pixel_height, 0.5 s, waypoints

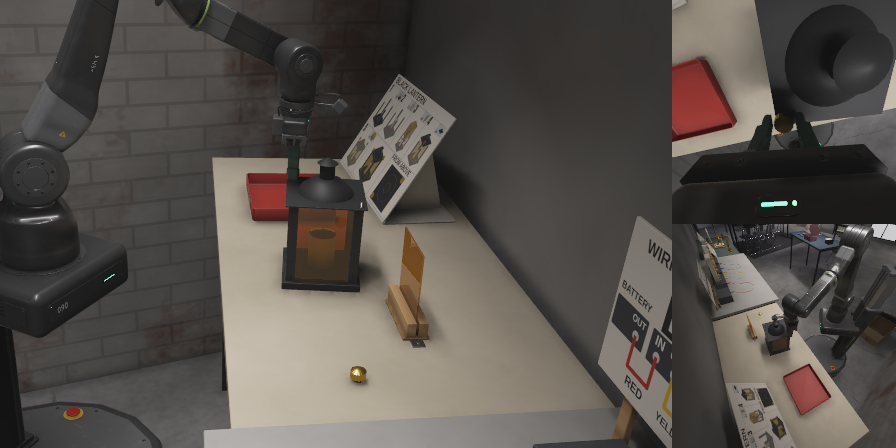R -47 541 1426, 0 100 0, 0 0 -100, 33. Base. Camera 738, 3 42 91, 100 -8 0

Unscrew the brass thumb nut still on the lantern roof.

R292170196500626500500 B500500500
